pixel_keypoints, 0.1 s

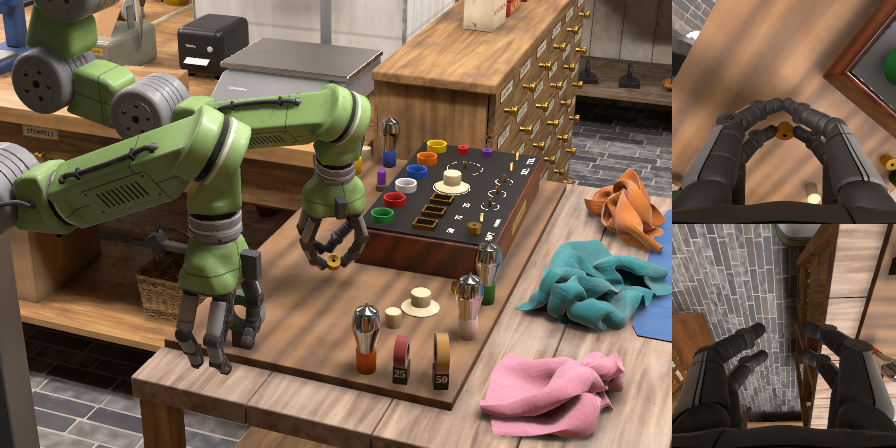R -134 146 1257, 0 90 43, 38 -40 84, 40, tips 18 -28 146, 18 28 146, -18 28 146, -18 -28 146. L -10 45 1665, -5 79 61, 97 -12 23, 0, tips 19 4 146, 18 -9 146, -18 -15 146, -18 18 147. Base. Camera 821, 0 -90 -43

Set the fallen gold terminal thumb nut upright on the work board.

R381548500373703499399664502t500500500i500500500m500500500r500500500 L505448502509550493498553492t500497499i500505498m500505498r500495499
